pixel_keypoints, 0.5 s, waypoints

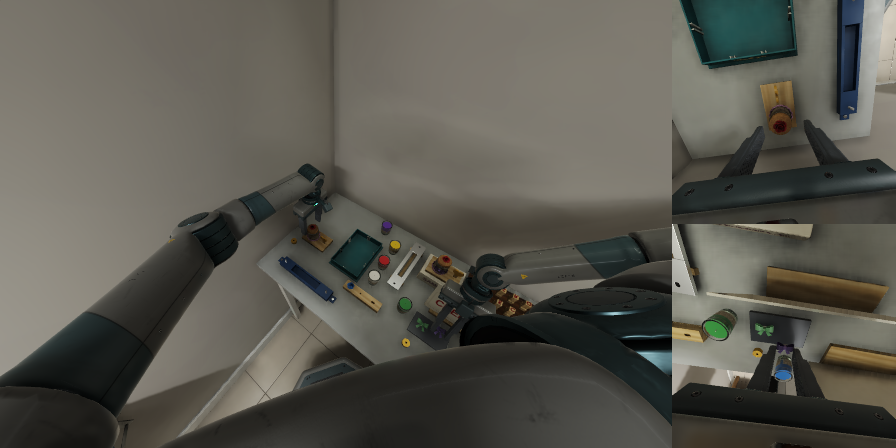R 322 328 686, -25 82 52, 79 48 -37, 30. L -100 4 900, -8 56 83, -61 63 -48, 73. Base. Camera 817, 0 -61 -79

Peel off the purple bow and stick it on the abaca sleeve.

R574596493557614533569626539 L474472500 B500500500
